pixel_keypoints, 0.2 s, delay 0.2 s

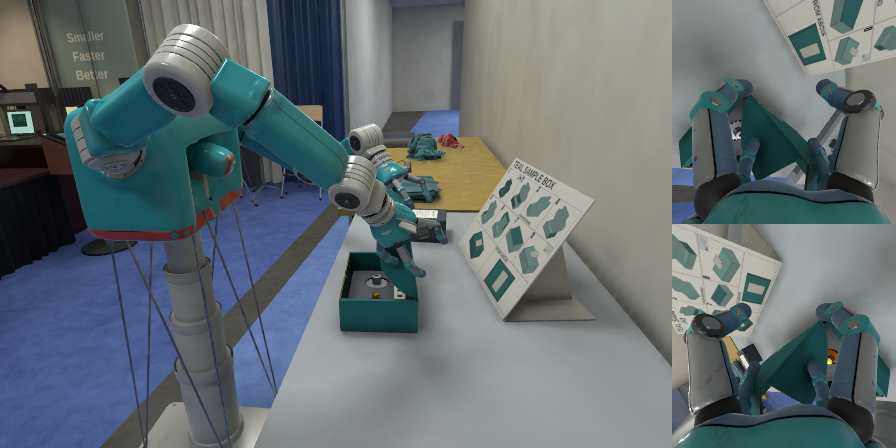R 156 50 818, 61 54 58, -79 40 46, 91, tips 0 -52 123, 51 0 123, 0 53 124, -52 0 123. L 183 -37 1056, 50 84 -19, 85 -52 -6, 92, tips 0 52 123, 51 0 124, 0 -53 123, -52 0 123. Base. Camera 1319, -5 -94 -34

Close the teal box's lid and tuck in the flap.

R522525503584532515537573518t500500500i499500501m500501500r501500500 L531438533576468507538511513t500500500i500500500m500499500r500500500 B500500500
